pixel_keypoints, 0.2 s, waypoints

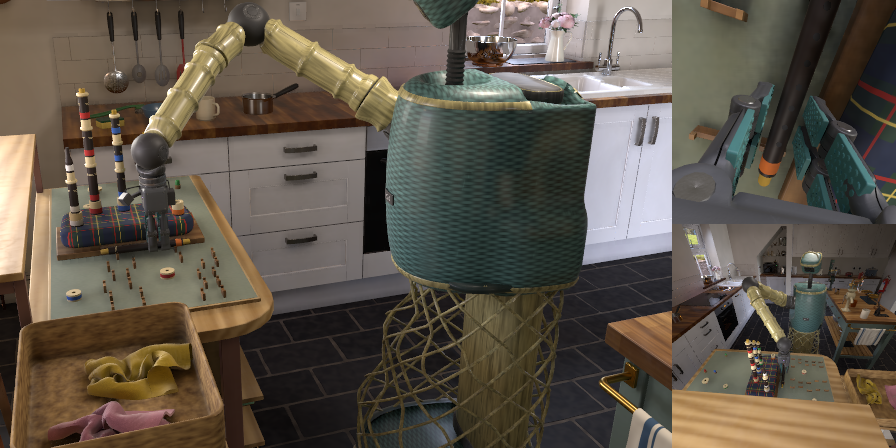R -443 42 1799, -1 93 37, -34 -35 87, 30. Base. Camera 741, 1 -93 -36

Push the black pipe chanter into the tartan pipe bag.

R318457501324530501321519501 B500500500
